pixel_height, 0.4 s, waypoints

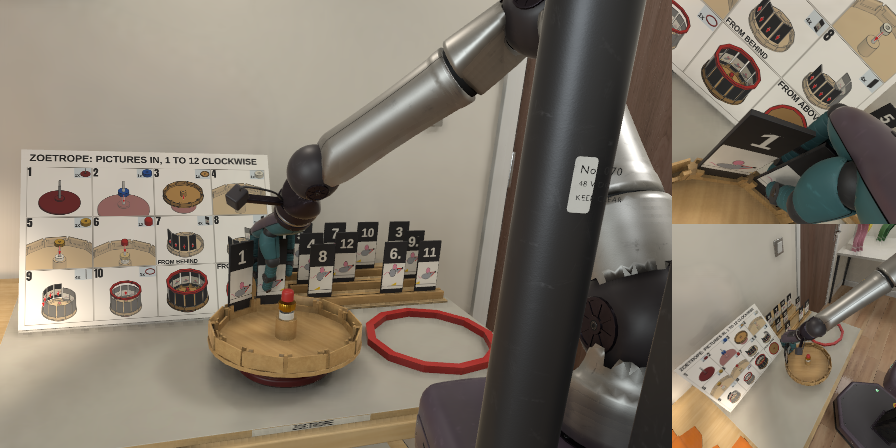R -88 354 919, -1 100 3, -48 -3 88, 0, tips 15 37 124, 21 53 126, 5 52 125, -13 49 122, -27 49 110. Base. Camera 460, 2 26 97, 100 -8 0

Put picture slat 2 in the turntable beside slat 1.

R261281106500494501500t500508498i500495498m500498499r500499500l500501500 B501501500
